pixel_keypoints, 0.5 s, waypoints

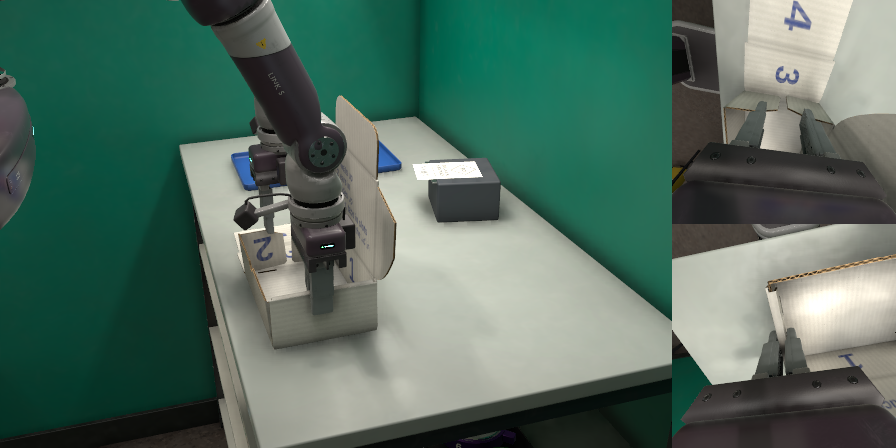R -21 101 1011, 2 89 46, -28 -44 85, 11. L -75 -5 1188, 4 90 43, 96 -15 24, 48. Base. Camera 585, -4 -90 -43

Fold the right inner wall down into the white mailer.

R480500508486629505480614502 L445392503472495503427505502 B500500500
